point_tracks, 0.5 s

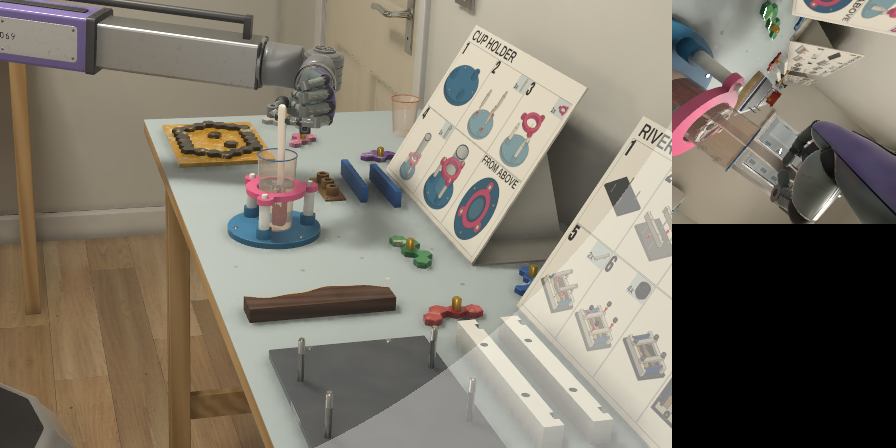R -85 -156 1652, -70 25 -66, 71 29 -64, 0, tips 17 37 104, 19 58 104, 7 33 70, -8 29 64, -17 31 56. Base. Camera 659, 4 -93 -37
0: (335.0, 102.5, 1.732)
1: (273.1, 115.8, 1.659)
2: (282.3, 118.9, 1.646)
3: (0.017, 0.037, 0.104)
4: (0.019, 0.058, 0.104)
5: (0.007, 0.033, 0.070)
6: (-0.008, 0.029, 0.064)
7: (-0.017, 0.031, 0.056)
base: (0.000, 0.000, 0.000)

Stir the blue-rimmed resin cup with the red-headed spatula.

0: (335.4, 98.6, 1.754)
1: (274.4, 111.5, 1.680)
2: (283.5, 114.5, 1.668)
3: (0.017, 0.039, 0.102)
4: (0.020, 0.052, 0.100)
6: (-0.008, 0.029, 0.062)
7: (-0.017, 0.031, 0.057)
